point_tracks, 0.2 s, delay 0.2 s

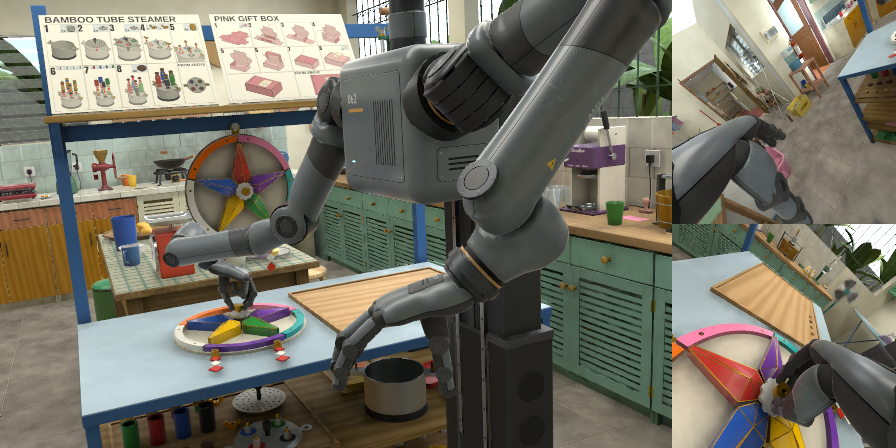R -262 215 1650, 8 98 17, 98 -10 17, 17, tips 16 30 123, 25 64 124, 6 64 124, -14 43 56. L 67 173 699, -13 97 20, 99 15 -7, 96, tips 17 13 122, 29 -106 123, 6 -107 125, -18 -107 121. Base. Camera 1381, -7 -98 -18
0: (232.4, 259.7, 1.630)
1: (230.0, 304.3, 1.647)
2: (244.1, 302.5, 1.653)
3: (0.016, 0.030, 0.123)
4: (0.025, 0.064, 0.124)
5: (0.006, 0.064, 0.124)
6: (-0.014, 0.043, 0.056)
10: (410.9, 274.7, 0.675)
11: (445.4, 384.6, 0.695)
12: (343.6, 367.5, 0.703)
13: (0.017, 0.013, 0.122)
14: (0.029, -0.106, 0.123)
15: (0.006, -0.107, 0.125)
16: (-0.018, -0.107, 0.121)
base: (0.000, 0.000, 0.000)

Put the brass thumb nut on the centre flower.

0: (232.4, 260.5, 1.630)
1: (229.6, 305.0, 1.647)
2: (244.5, 303.3, 1.653)
3: (0.016, 0.029, 0.123)
4: (0.025, 0.065, 0.124)
5: (0.006, 0.065, 0.124)
6: (-0.013, 0.043, 0.056)
10: (410.3, 274.5, 0.675)
11: (444.8, 384.2, 0.695)
12: (343.1, 367.2, 0.703)
